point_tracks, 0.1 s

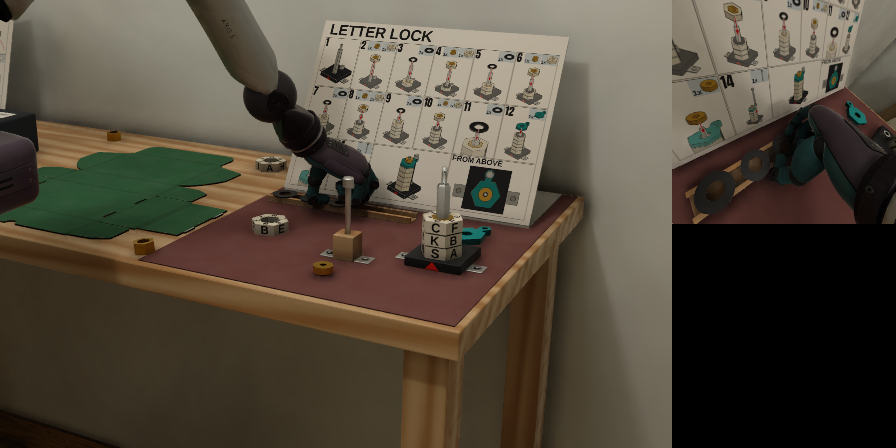R 8 -30 1513, -5 80 60, 99 -4 13, 20, tips 16 22 107, 17 70 108, 6 44 74, -10 40 66, -22 39 60. Base. Camera 465, 1 -95 -32
0: (343.8, 139.0, 1.441)
1: (327.4, 204.6, 1.510)
2: (352.4, 203.6, 1.515)
3: (0.016, 0.022, 0.107)
4: (0.017, 0.070, 0.108)
5: (0.006, 0.044, 0.074)
6: (-0.010, 0.040, 0.066)
7: (-0.022, 0.039, 0.060)
base: (0.000, 0.000, 0.000)

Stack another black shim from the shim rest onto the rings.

0: (343.6, 139.4, 1.441)
1: (332.0, 204.8, 1.511)
2: (347.6, 204.1, 1.515)
3: (0.017, 0.028, 0.104)
4: (0.018, 0.061, 0.104)
5: (0.006, 0.044, 0.072)
6: (-0.010, 0.040, 0.065)
7: (-0.021, 0.039, 0.059)
